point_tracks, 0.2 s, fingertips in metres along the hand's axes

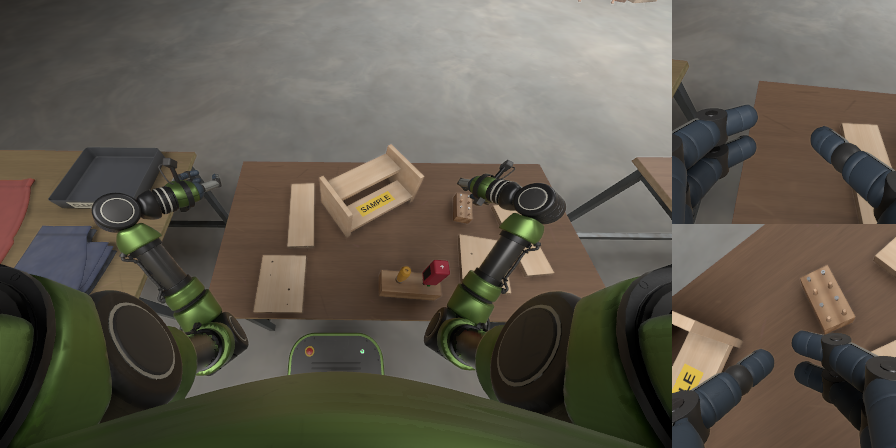R 411 -102 742, 19 -10 98, 85 52 -11, 12, tips 0 -15 145, 12 14 146, -12 14 146. L -369 -130 686, 0 -49 87, 100 0 0, 35, tips 0 27 146, 12 -26 147, -12 -26 147. Base. Head 0 60. Camera 857, 0 -50 -87
0: (486.8, 188.2, 0.625)
1: (465.4, 187.0, 0.744)
2: (475.0, 192.3, 0.740)
3 thumb: (0.000, -0.015, 0.145)
4 index: (0.012, 0.014, 0.146)
5 middle: (-0.012, 0.014, 0.146)
10: (180.2, 193.0, 0.581)
11: (213.8, 176.7, 0.686)
12: (194.1, 176.7, 0.686)
13 thumb: (0.000, 0.027, 0.146)
14 index: (0.012, -0.026, 0.147)
15 middle: (-0.012, -0.026, 0.147)
base: (0.000, 0.000, 0.000)
head: (0.000, 1.050)

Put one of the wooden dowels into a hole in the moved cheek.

0: (486.6, 187.9, 0.659)
1: (467.4, 191.8, 0.779)
2: (476.0, 198.3, 0.773)
3 thumb: (0.000, -0.016, 0.145)
4 index: (0.012, 0.014, 0.147)
5 middle: (-0.012, 0.014, 0.147)
10: (180.3, 193.0, 0.581)
11: (213.9, 176.7, 0.686)
12: (194.2, 176.7, 0.686)
head: (-0.002, 1.051)
